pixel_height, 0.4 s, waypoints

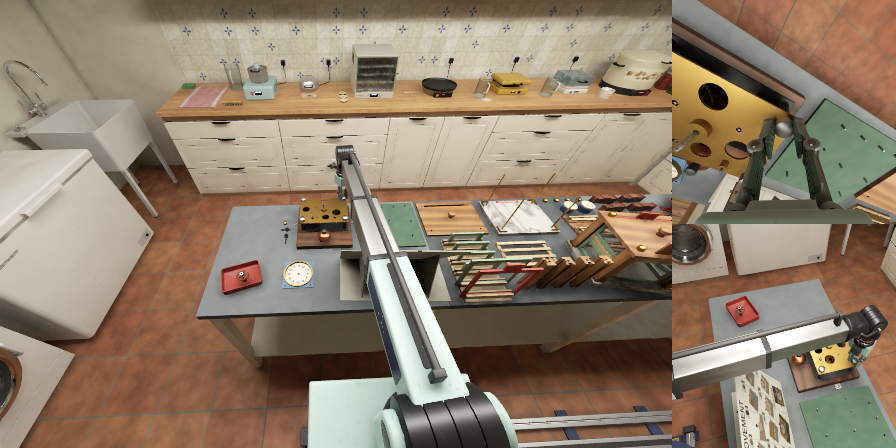R 36 790 898, 0 100 0, 82 0 58, 24. Base. Head -2 48. Camera 900, 0 74 67, 100 0 0

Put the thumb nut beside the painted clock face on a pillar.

R343195110500525500515 B500500500
